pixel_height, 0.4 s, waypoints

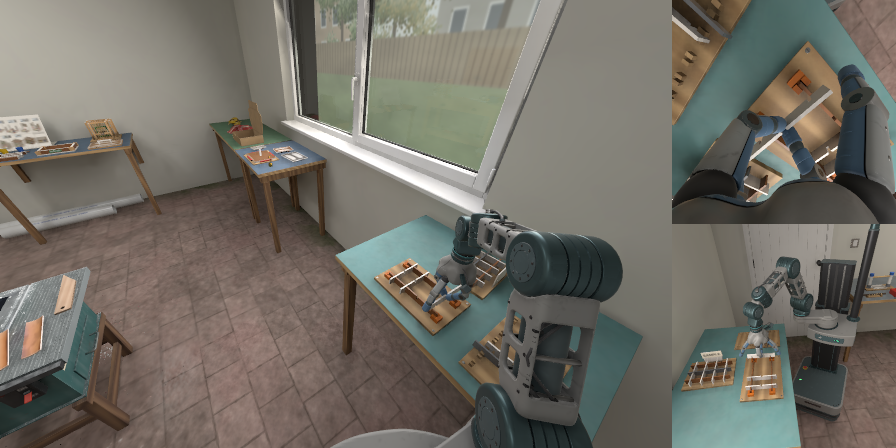R 362 632 504, 0 100 -1, -52 0 85, 0, tips 0 -9 156, 97 0 156, 0 8 157, -106 0 152. Base. Camera 712, 0 57 82, 100 0 0

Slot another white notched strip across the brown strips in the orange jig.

R442294069501496500501t500517489i500500500m500473481r508500503 B500500500
